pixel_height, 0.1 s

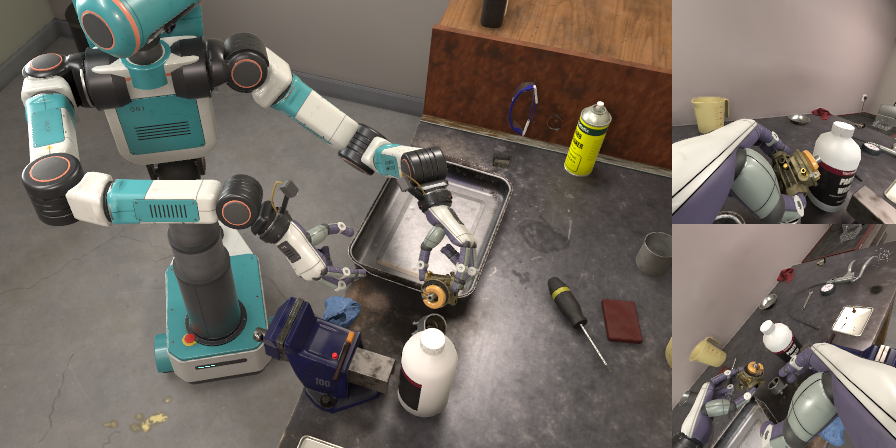R 19 948 757, 81 42 40, 20 44 -87, 62, tips 15 9 122, 24 86 123, 6 86 123, -9 32 78, -18 32 70. L 184 1017 751, -29 66 -69, -84 18 52, 50, tips 15 -13 122, 24 -80 123, 6 -76 123, -8 -29 64, -17 -31 56. Camera 1174, -1 75 66, 100 1 0

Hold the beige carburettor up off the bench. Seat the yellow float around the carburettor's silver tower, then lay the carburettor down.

R350254227500500500499t500500500i500500500m500500500r500500500l500500500 L460285137508486505485t502481496i498512499m500508498r500500498l501500501
